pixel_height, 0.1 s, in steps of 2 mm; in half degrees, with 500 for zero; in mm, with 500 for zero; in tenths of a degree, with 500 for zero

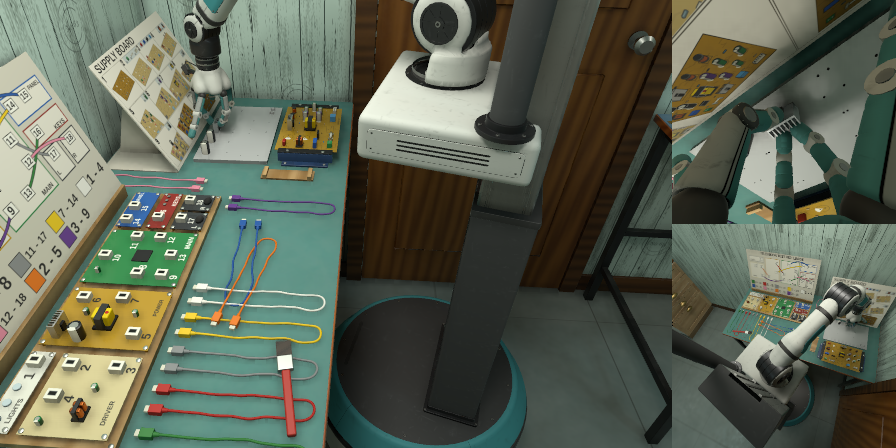R -323 638 1255, 0 100 0, 100 0 -5, 14, tips 0 -14 147, 113 -37 129, 9 12 147, -9 13 147, -111 -36 131. Base. Camera 1461, 1 62 78, 100 -1 0

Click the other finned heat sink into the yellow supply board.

R216119411500500500486t500500499i500500500m499499499r502496500l499500499
